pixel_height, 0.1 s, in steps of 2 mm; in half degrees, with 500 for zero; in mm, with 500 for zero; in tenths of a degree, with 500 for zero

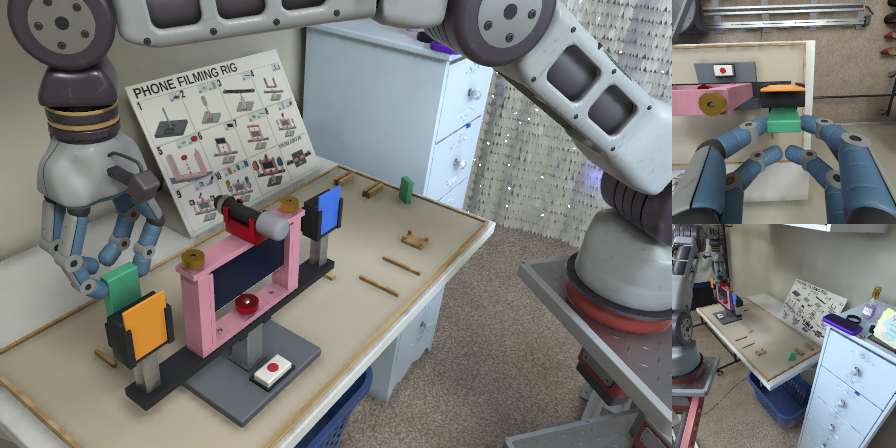R -210 357 467, 0 100 -1, -58 -1 -81, 31, tips 19 -23 147, 18 24 147, -18 8 143, -18 -10 143. Base. Camera 1429, 4 52 85, 100 -7 0

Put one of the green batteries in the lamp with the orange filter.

R108268535500500501485t500508497i500488497m500502501r500498501 B500500500
